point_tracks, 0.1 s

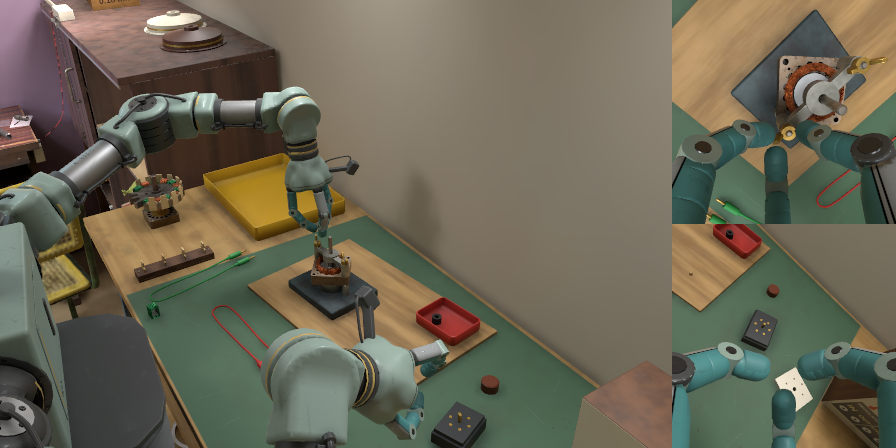R 102 194 802, 54 21 82, 76 31 -58, 24, tips 0 -20 133, 17 9 133, -17 10 133. L -37 6 1306, 17 92 36, 42 26 -87, 15, tips 0 19 148, 14 -8 147, -5 -10 144. Base. Camera 804, -4 -86 -51
0: (369.2, 377.9, 0.703)
1: (402.5, 371.3, 0.814)
2: (431.8, 387.1, 0.789)
3: (0.000, -0.020, 0.133)
4: (0.017, 0.009, 0.133)
5: (-0.017, 0.010, 0.133)
10: (305.9, 169.8, 1.264)
11: (320.2, 228.4, 1.291)
12: (313.3, 223.9, 1.321)
13: (0.000, 0.019, 0.148)
14: (0.014, -0.008, 0.147)
15: (-0.005, -0.010, 0.144)
base: (0.000, 0.000, 0.000)

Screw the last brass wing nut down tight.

0: (369.7, 378.1, 0.704)
1: (402.9, 371.5, 0.814)
2: (432.1, 387.3, 0.789)
4: (0.018, 0.010, 0.133)
5: (-0.018, 0.010, 0.133)
10: (305.0, 161.0, 1.254)
11: (319.3, 220.1, 1.283)
12: (312.3, 215.9, 1.312)
13: (0.000, 0.018, 0.147)
15: (-0.009, -0.008, 0.145)
